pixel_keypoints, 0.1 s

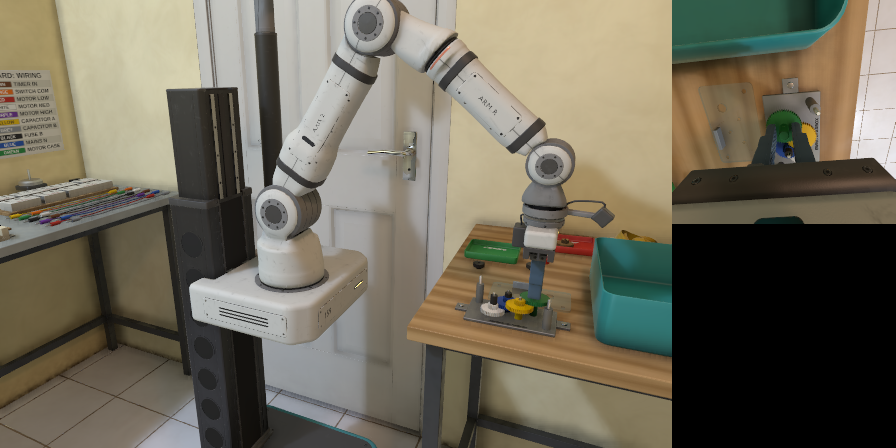R 350 113 828, 2 95 31, -44 28 -85, 20. Base. Camera 1236, -2 -96 -29

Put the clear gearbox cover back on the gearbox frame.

R705493498699583501696598494 B500500500
